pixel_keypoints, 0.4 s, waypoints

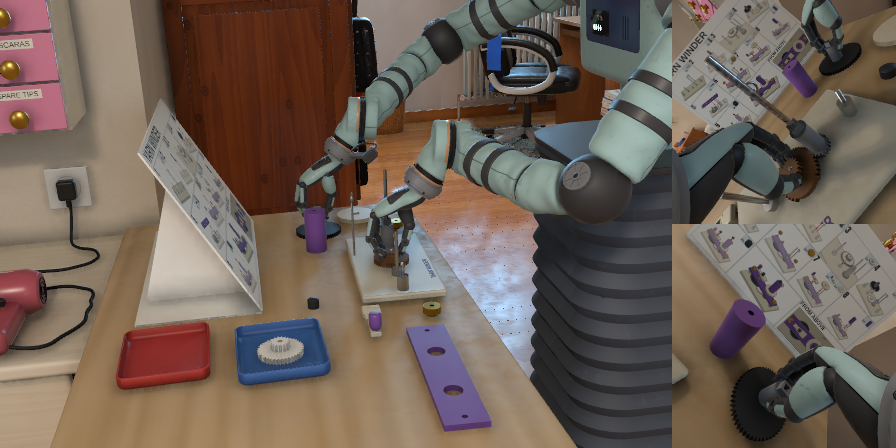R -36 -18 1524, 5 94 34, -99 10 -12, 14, tips 13 25 104, 21 51 106, 6 51 105. L 93 42 1331, 6 94 34, 100 -6 -2, 15, tips 13 -25 104, 20 -52 106, 6 -53 105. Base. Camera 529, -6 -94 -34

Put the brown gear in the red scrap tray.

R476394500485484500476486501t500499500i500501500m500501500 L552415495561519495549520494t501484495i499510496m499508496 B501500500
